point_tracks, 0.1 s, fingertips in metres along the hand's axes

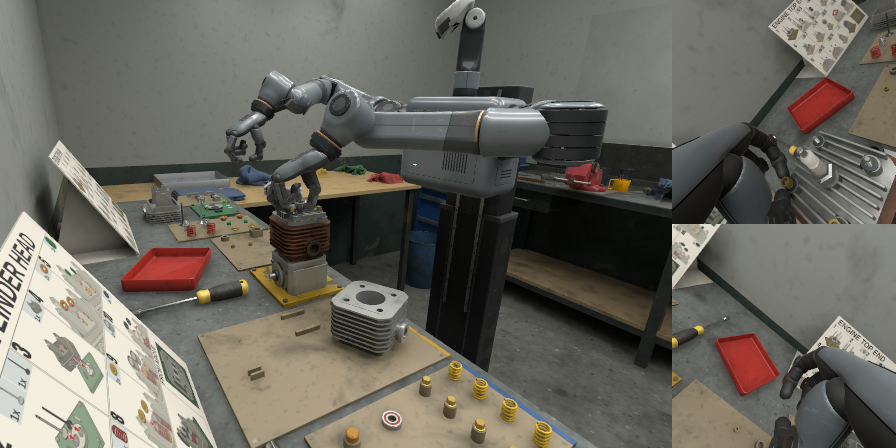R -242 -162 982, -3 95 30, -83 14 -54, 9, tips 17 28 107, 26 64 109, 6 43 74, -13 40 67. L -85 -20 738, -2 96 29, 99 -2 14, 2, tips 16 -33 107, 25 -59 109, 6 -45 63, -14 -43 57. Base. Camera 379, 4 -95 -29
0: (242.2, 115.1, 0.946)
1: (249.3, 161.8, 0.990)
2: (238.8, 162.4, 0.974)
3 thumb: (0.017, 0.028, 0.107)
4 index: (0.026, 0.064, 0.109)
5 middle: (0.006, 0.043, 0.074)
6 ring: (-0.013, 0.040, 0.067)
10: (291.6, 152.4, 0.703)
11: (297.9, 213.0, 0.740)
12: (286.7, 213.1, 0.737)
13 thumb: (0.016, -0.033, 0.107)
14 index: (0.025, -0.059, 0.109)
15 middle: (0.006, -0.045, 0.063)
16 ring: (-0.014, -0.043, 0.057)
base: (0.000, 0.000, 0.000)

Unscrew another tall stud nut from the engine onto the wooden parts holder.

0: (241.9, 115.0, 0.946)
1: (249.1, 161.6, 0.990)
2: (238.6, 162.2, 0.974)
3 thumb: (0.018, 0.027, 0.107)
6 ring: (-0.013, 0.040, 0.066)
10: (291.2, 151.1, 0.703)
11: (297.5, 212.1, 0.738)
12: (284.7, 211.4, 0.740)
13 thumb: (0.016, -0.032, 0.107)
14 index: (0.025, -0.062, 0.109)
15 middle: (0.006, -0.045, 0.064)
16 ring: (-0.013, -0.042, 0.057)
